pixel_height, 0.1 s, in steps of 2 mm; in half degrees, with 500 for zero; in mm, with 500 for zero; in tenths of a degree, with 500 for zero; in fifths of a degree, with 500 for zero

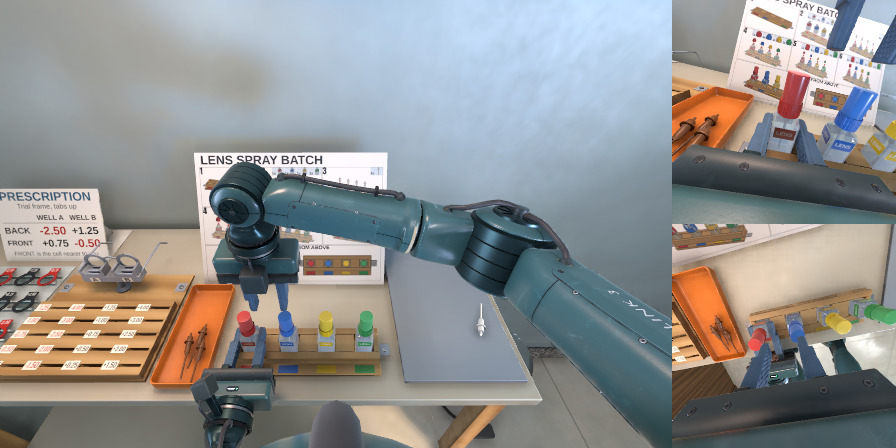R -109 408 288, 0 100 -1, 100 0 1, 37. L -158 513 288, -1 8 100, 100 0 1, 31. Base. Head 0 40. Camera 1362, 0 64 76, 100 0 0

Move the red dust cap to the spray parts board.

R248302477 L250335425500500500490 B500500500 E499500
